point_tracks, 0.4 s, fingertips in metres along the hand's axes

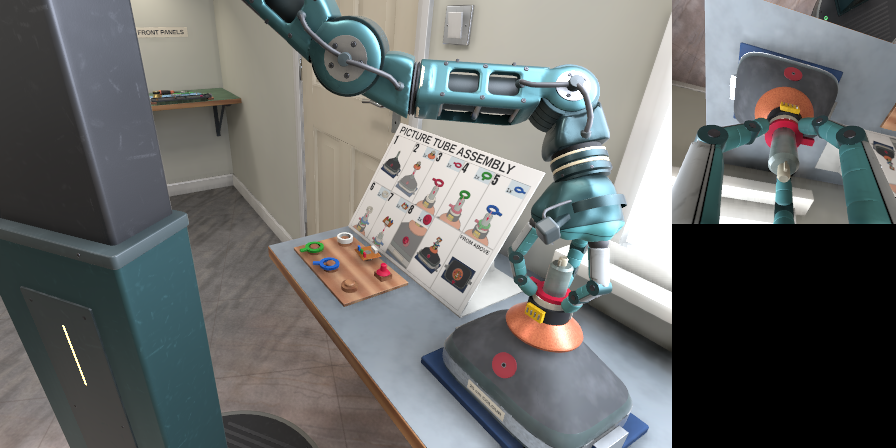R 290 86 542, 0 89 45, -22 -44 87, 40, tips 0 -28 152, 24 14 152, -25 14 152. Base. Camera 523, 0 -89 -45
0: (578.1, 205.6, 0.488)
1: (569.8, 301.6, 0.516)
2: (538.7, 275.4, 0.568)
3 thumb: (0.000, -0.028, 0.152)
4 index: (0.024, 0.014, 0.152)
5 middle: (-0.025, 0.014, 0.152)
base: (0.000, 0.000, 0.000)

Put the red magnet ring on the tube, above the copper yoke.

0: (579.7, 201.2, 0.485)
1: (577.3, 303.1, 0.505)
2: (534.9, 267.8, 0.575)
3 thumb: (0.000, -0.041, 0.152)
4 index: (0.036, 0.021, 0.152)
5 middle: (-0.035, 0.020, 0.152)
